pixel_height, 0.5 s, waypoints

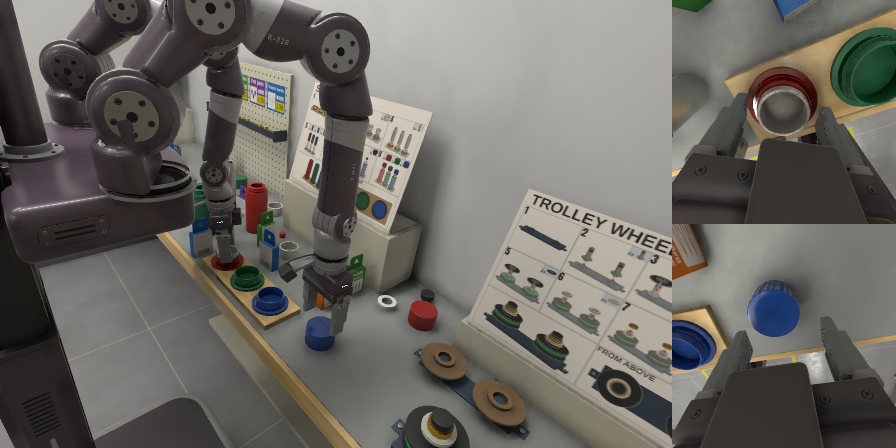R 27 515 581, -1 100 0, 66 0 -75, 76. L -234 541 840, 10 100 2, 17 0 -98, 75. Base. Camera 598, 5 46 89, 99 -10 0

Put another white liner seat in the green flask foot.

R322315083499499499500 L226238090500499500499 B500500500
